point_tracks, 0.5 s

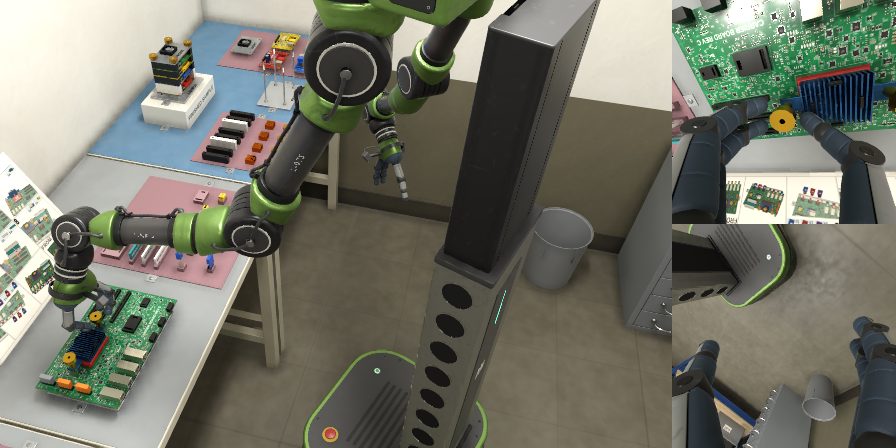R 165 -108 1839, 9 89 45, -43 -37 82, 126, tips 0 -75 146, 12 74 147, -12 74 147. L -506 194 1302, 5 61 79, -53 69 -49, 30, tips 0 24 146, 12 -24 146, -12 -23 146. Base. Camera 2000, 2 -72 -70
0: (388.7, 148.3, 1.784)
1: (403.6, 194.8, 1.779)
2: (378.6, 178.7, 1.899)
3: (0.000, -0.075, 0.146)
4: (0.012, 0.074, 0.147)
5: (-0.012, 0.074, 0.147)
10: (71.5, 285.2, 1.207)
11: (85.1, 324.7, 1.290)
12: (102.4, 306.3, 1.315)
13: (0.000, 0.024, 0.146)
14: (0.012, -0.024, 0.146)
15: (-0.012, -0.023, 0.146)
base: (0.000, 0.000, 0.000)

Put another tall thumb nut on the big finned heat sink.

10: (84.4, 284.4, 1.209)
11: (100.0, 324.6, 1.291)
12: (90.0, 306.4, 1.314)
13: (0.000, 0.024, 0.145)
15: (-0.012, -0.023, 0.147)
